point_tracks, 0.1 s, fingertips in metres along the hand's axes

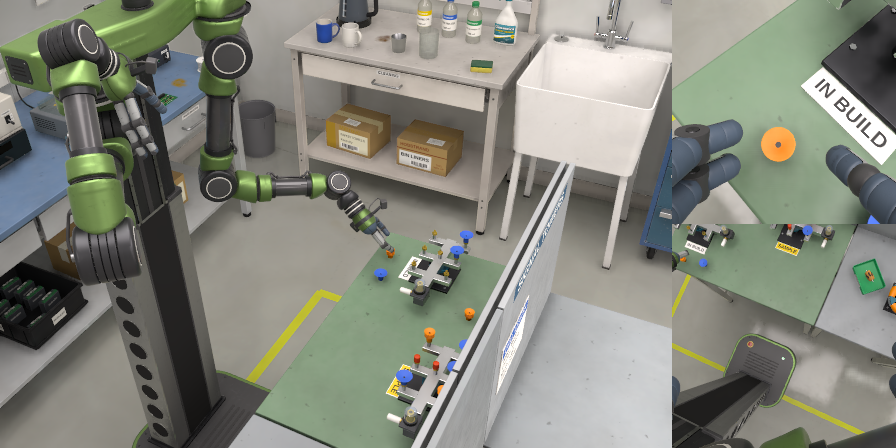R -347 -184 1384, 42 69 59, 1 64 -77, 126, tips 0 -75 146, 12 74 147, -12 74 147. L 151 52 2182, 59 55 60, 25 58 -78, 52, tips 0 35 146, 12 -34 146, -12 -34 146. Base. Camera 2285, -3 -80 -61
0: (115.3, 75.0, 1.314)
1: (159.6, 106.3, 1.440)
2: (145.4, 148.0, 1.328)
3 thumb: (0.000, -0.075, 0.146)
4 index: (0.012, 0.074, 0.147)
5 middle: (-0.012, 0.074, 0.147)
10: (362.6, 218.2, 2.111)
11: (388.9, 247.4, 2.155)
12: (381.7, 233.2, 2.210)
13 thumb: (0.000, 0.035, 0.146)
14 index: (0.012, -0.034, 0.146)
15 middle: (-0.012, -0.034, 0.146)
base: (0.000, 0.000, 0.000)

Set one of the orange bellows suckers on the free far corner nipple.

0: (115.2, 75.1, 1.314)
1: (159.5, 106.3, 1.440)
2: (145.4, 148.0, 1.328)
10: (364.2, 222.5, 2.123)
11: (389.8, 250.5, 2.171)
12: (383.5, 238.1, 2.219)
13 thumb: (0.000, 0.030, 0.146)
14 index: (0.012, -0.029, 0.146)
15 middle: (-0.012, -0.029, 0.146)
